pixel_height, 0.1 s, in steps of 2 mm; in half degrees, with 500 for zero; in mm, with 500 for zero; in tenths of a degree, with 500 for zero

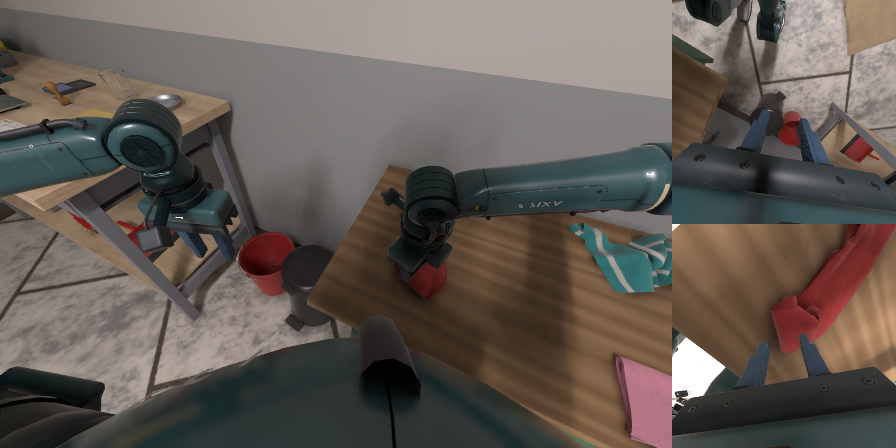R 155 416 271, 17 98 13, 72 -21 66, 42. L -206 345 257, 0 100 0, -99 0 12, 40. Base. Camera 1294, 0 73 68, 100 0 0

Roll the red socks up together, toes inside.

R414267436502500501500 L214250474 B500500500
